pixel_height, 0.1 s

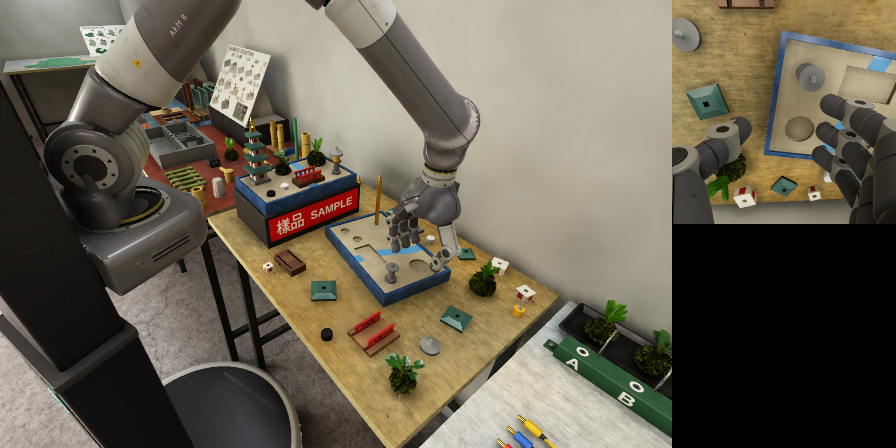R 184 465 578, -3 100 4, -55 -5 83, 66, tips 0 -45 176, 30 44 178, 0 44 178, -30 43 178. Base. Camera 581, 0 56 83, 100 0 0

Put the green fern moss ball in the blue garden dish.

R448247125499506499501t500500500i500501500m500500500r500500500 B500500500
